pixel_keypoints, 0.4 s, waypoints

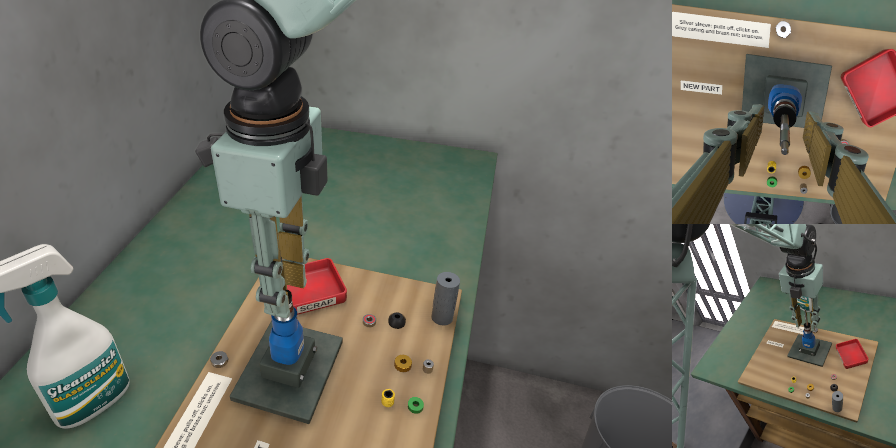R -69 83 731, 2 79 61, 32 -59 74, 48. Camera 727, 0 -78 -62

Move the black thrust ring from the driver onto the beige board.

R438484502435615503455565503
